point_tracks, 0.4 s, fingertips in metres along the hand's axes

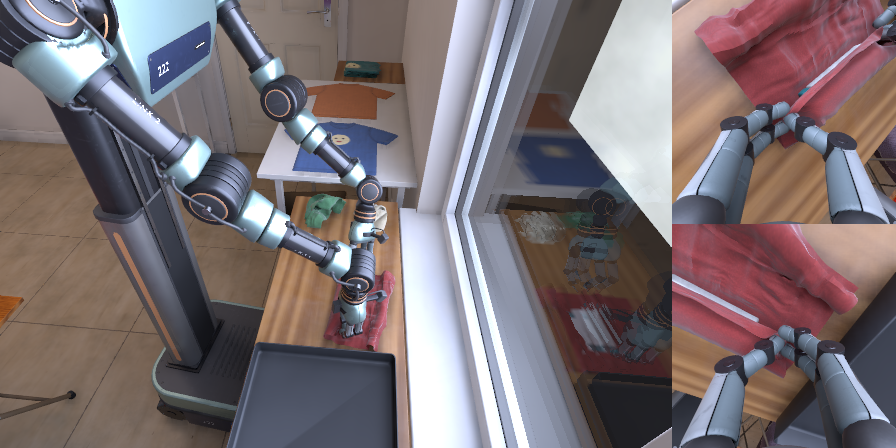R 26 258 944, -8 69 71, 35 69 -63, 0, tips 0 -8 146, 12 2 148, -12 2 148. L 60 130 1090, -12 95 28, -71 12 -70, 0, tips 0 9 144, 12 -2 146, -12 0 146. Base. Camera 846, 1 -75 -66
0: (351.2, 300.6, 0.858)
1: (344.2, 323.7, 0.950)
2: (347.2, 330.7, 0.938)
3 thumb: (0.000, -0.008, 0.146)
4 index: (0.012, 0.002, 0.148)
5 middle: (-0.012, 0.002, 0.148)
10: (361.7, 228.7, 1.056)
11: (353.6, 269.2, 1.083)
12: (358.3, 267.8, 1.097)
13 thumb: (0.000, 0.009, 0.144)
14 index: (0.012, -0.002, 0.146)
15 middle: (-0.012, 0.000, 0.146)
base: (0.000, 0.000, 0.000)

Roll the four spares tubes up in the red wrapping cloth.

0: (351.4, 301.5, 0.860)
1: (344.7, 324.5, 0.952)
2: (347.6, 331.5, 0.939)
3 thumb: (0.000, 0.003, 0.141)
4 index: (0.012, -0.007, 0.143)
5 middle: (-0.012, -0.008, 0.143)
10: (362.0, 229.5, 1.057)
11: (354.0, 270.0, 1.085)
12: (358.7, 268.5, 1.099)
13 thumb: (0.000, -0.011, 0.134)
14 index: (0.012, 0.013, 0.138)
15 middle: (-0.012, 0.016, 0.137)
